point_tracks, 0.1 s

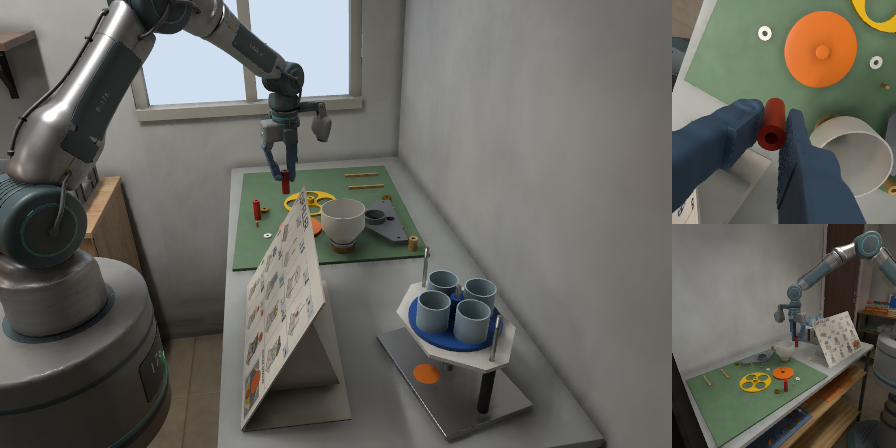R -121 -124 1282, 1 87 49, 93 -19 32, 18. Base. Camera 733, -1 -87 -49
0: (285.1, 129.6, 1.223)
1: (280.5, 175.8, 1.276)
2: (294.6, 173.5, 1.288)
base: (0.000, 0.000, 0.000)

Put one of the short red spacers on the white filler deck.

0: (302.7, 131.1, 1.175)
1: (300.8, 178.6, 1.230)
2: (308.5, 177.3, 1.236)
